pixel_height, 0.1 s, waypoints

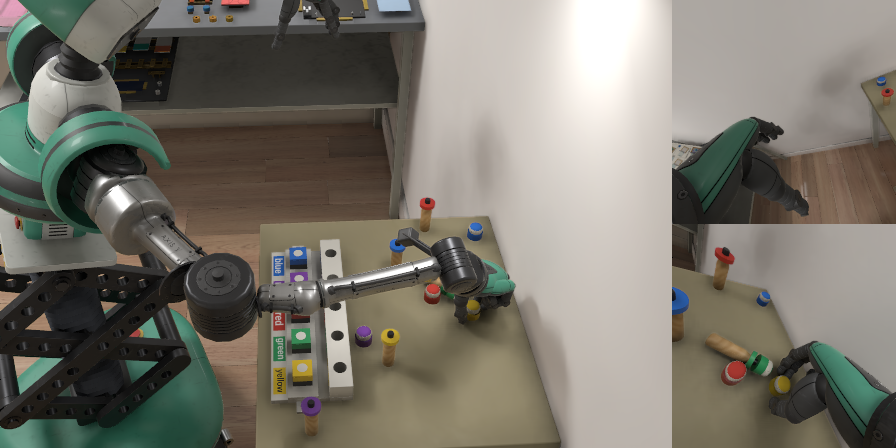R 239 944 827, 1 100 1, 71 -2 71, 35, tips 15 20 124, 24 71 126, 6 70 126, -10 41 66, -21 39 60. L -51 673 1258, 0 100 0, -91 0 -42, 96, tips 15 12 123, 21 -106 124, 4 -106 125, -13 -107 122, -28 -104 102. Base. Camera 960, 1 67 74, 100 -1 0

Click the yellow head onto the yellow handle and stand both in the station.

R472308015500500501491t500504500i500494500m500494500r500500498l500500500 L305036287 B500500500
